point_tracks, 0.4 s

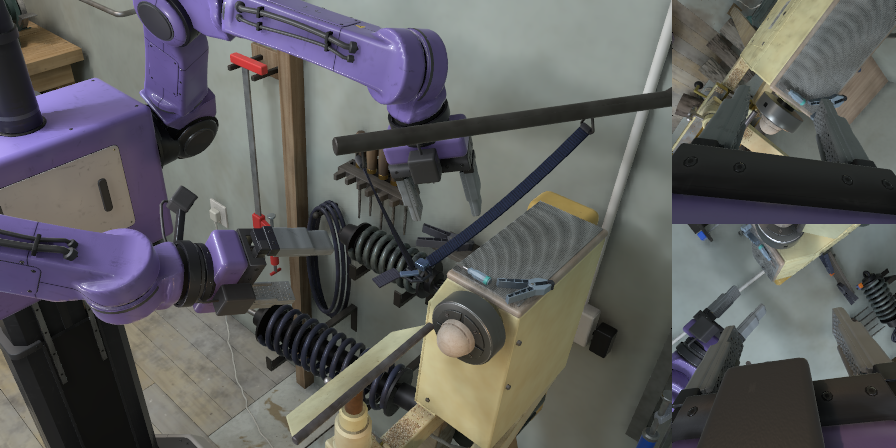R -42 53 745, 82 1 57, -46 61 65, 94. L 141 -25 815, 32 70 64, 92 -8 -37, 66. Camera 1739, 0 -81 -59
0: (203.8, 271.8, 0.676)
1: (321.1, 239.3, 0.708)
2: (279.9, 293.8, 0.782)
10: (422.7, 130.2, 0.738)
11: (478.0, 200.8, 0.799)
12: (411.9, 206.9, 0.831)

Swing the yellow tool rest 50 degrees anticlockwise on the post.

0: (235.2, 275.8, 0.733)
1: (349.9, 271.5, 0.737)
2: (310.9, 321.9, 0.812)
10: (423.5, 170.6, 0.736)
11: (485.0, 241.9, 0.784)
12: (422.2, 239.4, 0.833)
